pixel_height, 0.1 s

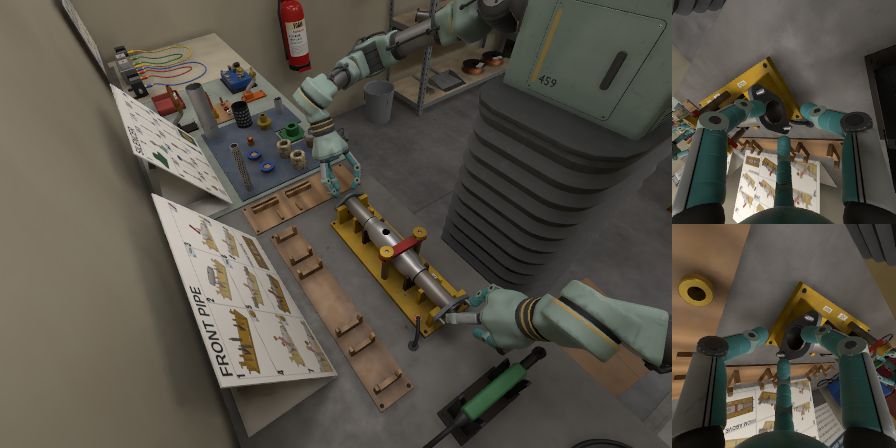R -26 605 636, 24 88 -42, 48 -48 -73, 45, tips 0 -29 146, 26 16 147, -28 16 148. L 213 599 256, -27 88 40, 46 48 -75, 48, tips 0 30 147, 29 -16 147, -28 -16 147. Base. Camera 687, -5 76 64, 100 7 0

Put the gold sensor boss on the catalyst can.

R334175100513486514487t500503500i496497498m507496497 L477312151485498498499t500500500i499500500m501500500 B500500500
